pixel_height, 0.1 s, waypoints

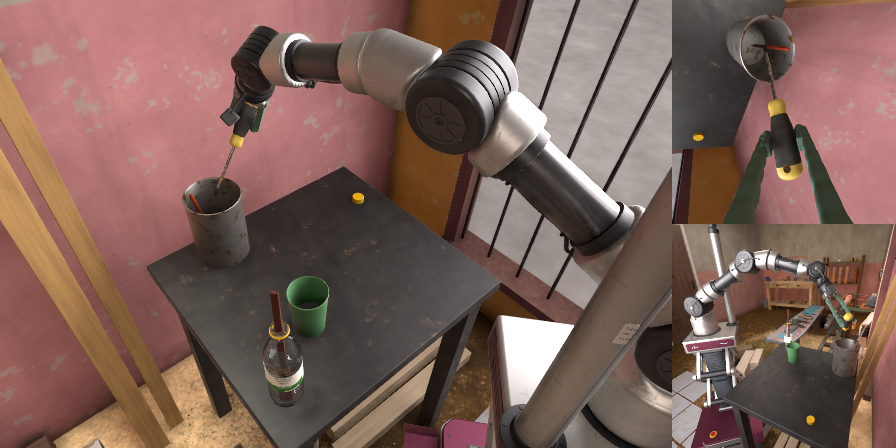R -184 539 864, -28 77 57, -90 -42 13, 33. Camera 881, 1 70 72, 100 -1 0

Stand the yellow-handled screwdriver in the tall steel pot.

R218114367531462482468
